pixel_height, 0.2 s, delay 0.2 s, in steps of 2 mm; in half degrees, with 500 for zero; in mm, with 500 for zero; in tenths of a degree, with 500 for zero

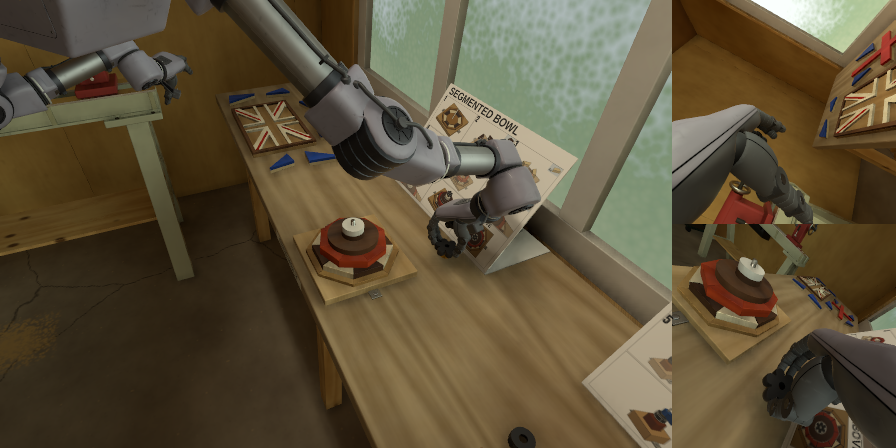R 241 628 676, 1 100 0, -61 1 80, 38, tips 15 19 124, 23 73 125, 5 73 125, -11 40 60, -27 37 55. L -466 458 1184, -25 78 58, -37 48 -80, 96, tips 15 12 123, 26 -105 124, 5 -106 125, -16 -106 122, -40 -102 103. Base. Camera 1461, 0 64 77, 100 1 0

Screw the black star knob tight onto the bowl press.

R419218453501466500485t503526493i499486497m500486496r500501497l500500498 L176084502500500500500 B500500500
